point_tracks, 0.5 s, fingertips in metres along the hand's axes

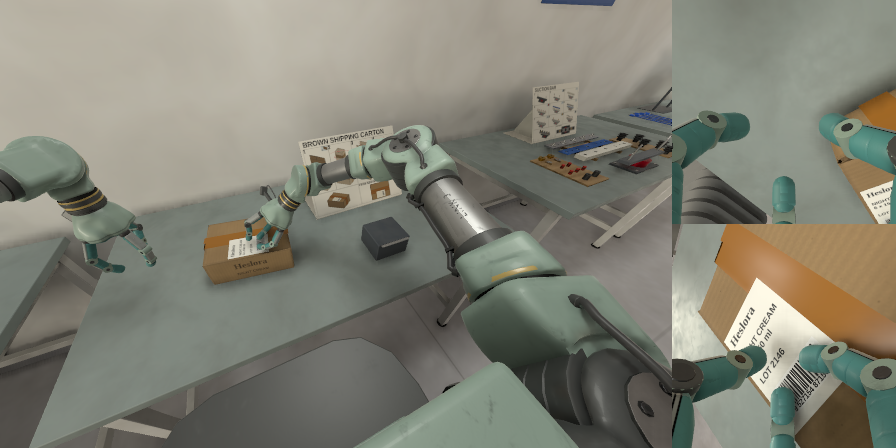R -234 45 667, -65 67 36, 71 36 61, 28, tips 0 -23 147, 19 10 146, -19 10 146. L -470 81 530, 5 76 64, -25 -62 75, 56, tips 0 36 146, 31 -18 147, -31 -18 147. Base. Head -23 42. Camera 596, 0 -74 -67
0: (279.3, 210.6, 0.623)
1: (248.9, 235.6, 0.652)
2: (263.7, 240.8, 0.681)
3 thumb: (0.000, -0.023, 0.147)
4 index: (0.019, 0.010, 0.146)
5 middle: (-0.019, 0.010, 0.146)
10: (99.6, 217.8, 0.452)
11: (142.7, 246.2, 0.558)
12: (129.3, 269.7, 0.501)
13 thumb: (0.000, 0.036, 0.146)
14 index: (0.031, -0.018, 0.147)
15 middle: (-0.031, -0.018, 0.147)
base: (0.000, 0.000, 0.000)
head: (-0.408, 0.733)

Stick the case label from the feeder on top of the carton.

0: (283.4, 208.8, 0.624)
1: (251.9, 233.7, 0.650)
2: (268.9, 239.7, 0.684)
4 index: (0.021, 0.017, 0.148)
5 middle: (-0.021, 0.017, 0.148)
10: (99.8, 217.8, 0.453)
11: (142.7, 246.2, 0.558)
12: (129.3, 269.6, 0.502)
13 thumb: (0.000, 0.035, 0.146)
